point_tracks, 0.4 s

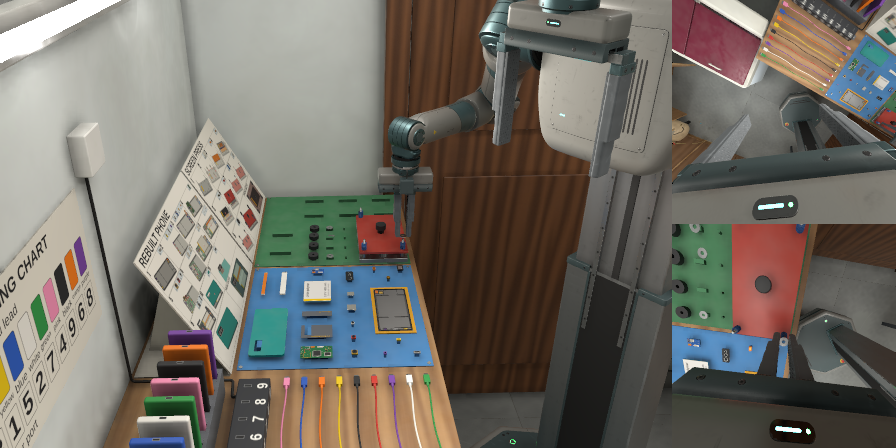R 169 18 1619, 1 89 46, 100 -2 1, 16. L 258 -91 781, 2 89 46, -62 -35 70, 128. Base. Camera 843, -2 -89 -46
0: (403.7, 186.6, 1.564)
1: (394.9, 230.1, 1.619)
2: (409.0, 229.9, 1.619)
10: (561.4, 48.0, 0.725)
11: (498.7, 132.5, 0.833)
12: (602.3, 165.5, 0.728)
base: (0.000, 0.000, 0.000)

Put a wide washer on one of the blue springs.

0: (403.8, 187.9, 1.566)
1: (398.0, 231.3, 1.621)
2: (406.1, 231.2, 1.622)
10: (560.8, 48.1, 0.726)
11: (498.1, 132.5, 0.833)
12: (601.7, 165.5, 0.729)
